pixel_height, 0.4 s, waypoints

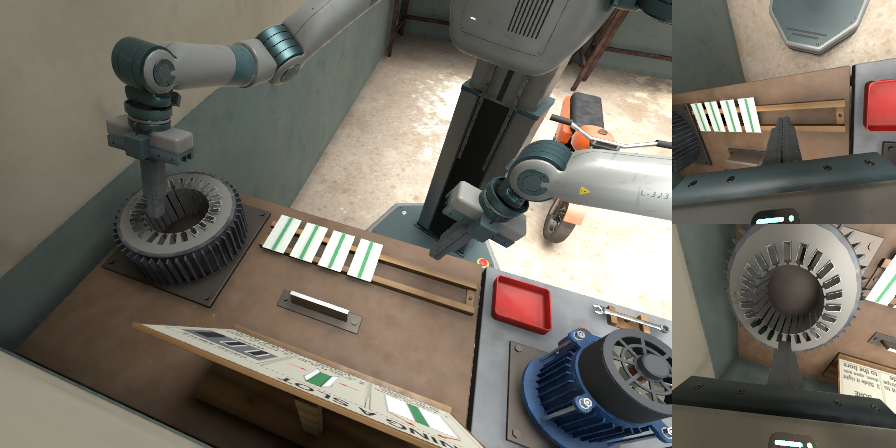R -335 498 436, -19 93 -32, 96 11 -25, 0. L 219 563 393, -30 95 11, 89 32 -32, 0. Base. Camera 670, 2 77 63, 100 -2 0

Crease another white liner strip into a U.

R213199174498423533500 L436250106500500500505 B500500500
